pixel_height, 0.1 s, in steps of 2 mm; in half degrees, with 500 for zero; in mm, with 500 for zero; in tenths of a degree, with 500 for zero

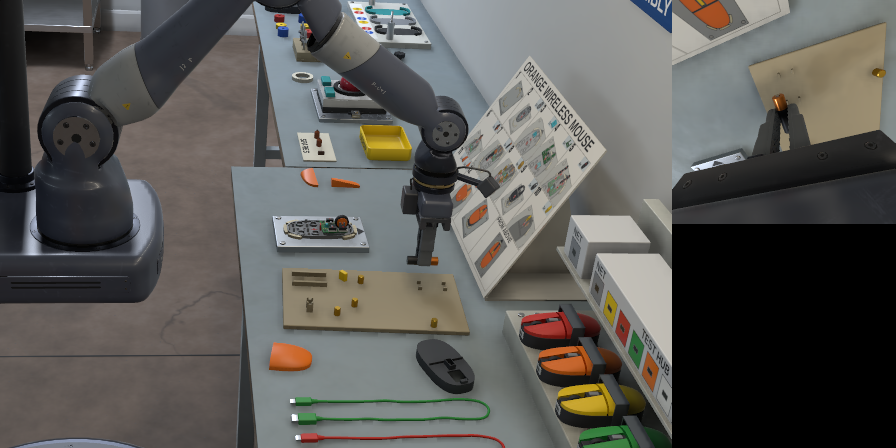R 205 838 1512, -1 100 0, 6 0 -100, 13. Base. Camera 1697, 4 46 88, 100 -8 0

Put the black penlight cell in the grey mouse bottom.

R400237436500499500487 B500500500
